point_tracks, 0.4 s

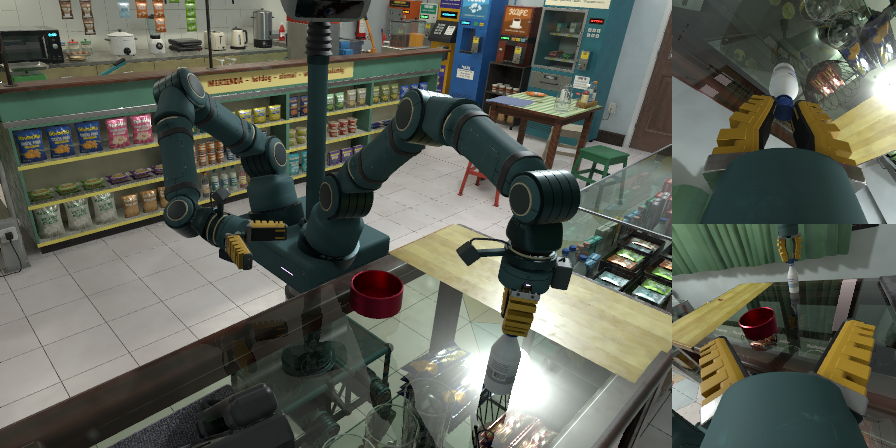R -124 43 936, 90 29 -32, -42 39 -82, 87. L 265 140 742, -4 90 44, 25 -41 87, 17. Camera 575, 4 -90 -44
0: (216.3, 227.2, 0.975)
1: (283.4, 234.5, 0.980)
2: (253.3, 258.8, 0.892)
10: (530.4, 246.5, 0.689)
11: (512.5, 310.4, 0.758)
12: (513.9, 324.6, 0.726)

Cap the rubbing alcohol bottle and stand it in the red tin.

0: (216.4, 227.3, 0.974)
1: (283.6, 234.6, 0.980)
2: (253.5, 259.0, 0.892)
10: (530.3, 250.0, 0.690)
11: (518.7, 317.5, 0.750)
12: (507.5, 323.2, 0.736)
